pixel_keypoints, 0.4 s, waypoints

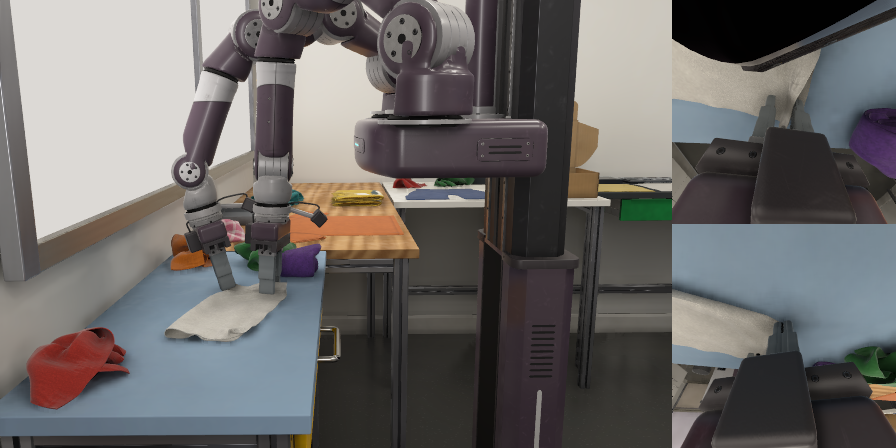R -211 112 1090, 26 94 21, -36 -11 93, 2. L -124 114 1059, -5 99 16, 18 -15 97, 25. Base. Camera 1136, -1 -98 -19

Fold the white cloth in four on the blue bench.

R371498500391588498389583503 L434497502437587502430596502 B500500500
